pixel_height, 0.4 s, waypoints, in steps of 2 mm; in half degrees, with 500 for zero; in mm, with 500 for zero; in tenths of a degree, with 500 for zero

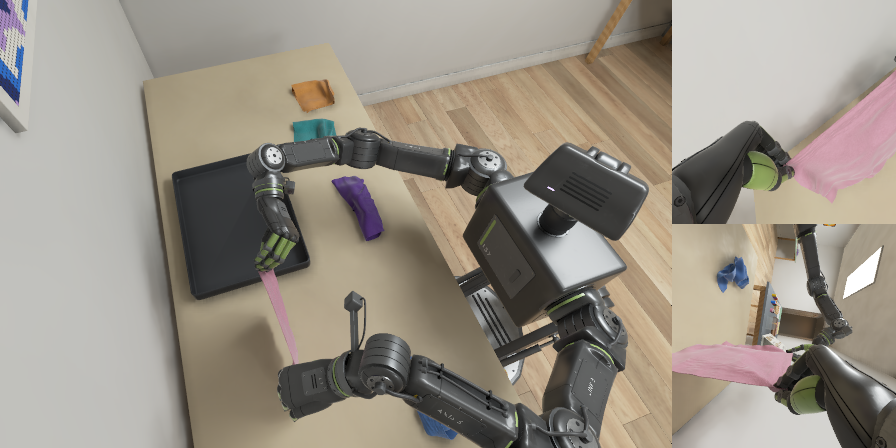R -143 769 369, -44 49 -75, 81 -14 -57, 0, tips 13 40 125, 22 48 125, 4 47 126, -13 47 122, -27 49 110. L -64 762 133, -16 99 4, 97 15 20, 0, tips 15 -39 125, 20 -50 125, 3 -47 125, -13 -47 122, -28 -49 109. Base. Camera 1835, 0 85 52, 100 0 0

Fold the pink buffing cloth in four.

R252274524506509495501t504520492i498489496m501495497r500500500l500500500 L282394526500500500500t503480492i499512496m501505497r500500500l500500500 B500500500
